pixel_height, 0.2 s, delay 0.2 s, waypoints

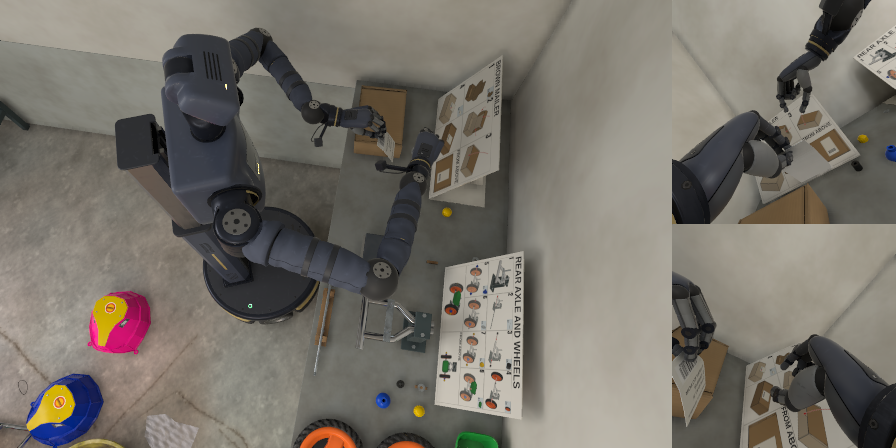R 261 1138 694, 21 81 55, 29 -59 75, 17, tips 15 24 124, 15 69 125, 6 44 75, -10 41 66, -22 40 59. L 136 1187 747, 71 70 -10, -69 72 10, 0, tips 15 -41 123, 21 -51 125, 4 -52 124, -13 -49 121, -27 -50 109. Base. Camera 1386, 0 94 35, 100 0 0

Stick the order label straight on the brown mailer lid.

R411137223500502500501t501500500i500499500m500499500r500500500l500500499 L381121198500501501500t500490496i499509496m500505497r500500500l500499500 B500500500
